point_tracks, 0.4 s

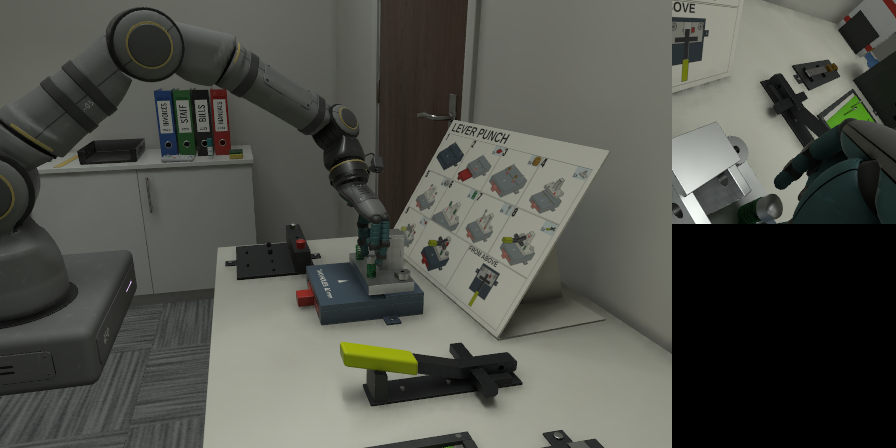R 57 48 794, 1 96 29, 43 26 -87, 19, tips 13 17 105, 13 62 105, 6 36 61. Base. Camera 385, -1 -95 -31
0: (371.7, 179.0, 0.760)
1: (364.8, 249.6, 0.811)
2: (376.8, 257.2, 0.777)
3: (0.013, 0.017, 0.105)
4: (0.013, 0.062, 0.105)
5: (0.006, 0.036, 0.061)
base: (0.000, 0.000, 0.000)

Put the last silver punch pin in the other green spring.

0: (366.9, 150.5, 0.759)
1: (359.9, 223.0, 0.810)
2: (372.4, 229.4, 0.777)
5: (0.006, 0.036, 0.062)
